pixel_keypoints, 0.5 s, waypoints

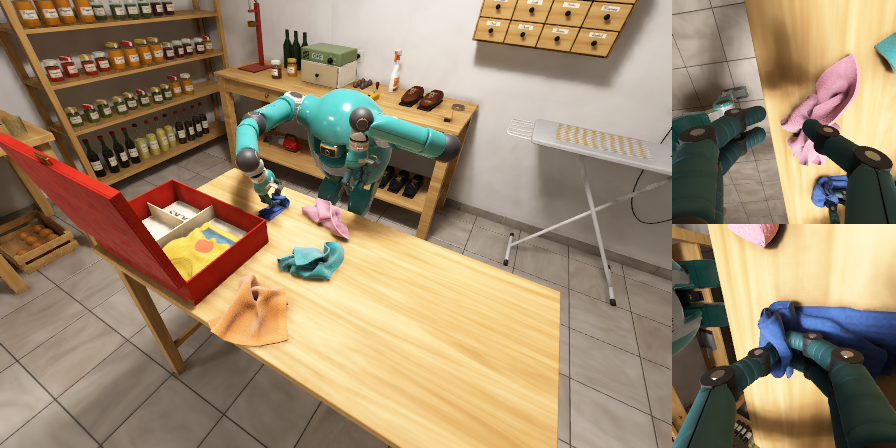R -222 -97 1170, 20 41 89, -45 85 -29, 1, tips 0 -10 146, 12 8 147, -12 8 146. L 62 -124 1070, -5 77 64, -65 46 -61, 35, tips 0 27 145, 12 -25 147, -12 -26 147. Base. Camera 714, 5 -78 -63

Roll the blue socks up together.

R429429503443451506434469490t500480499i500520499m500520500 L520396500513448503521441497t500500500i500500500m500500500 B500500500
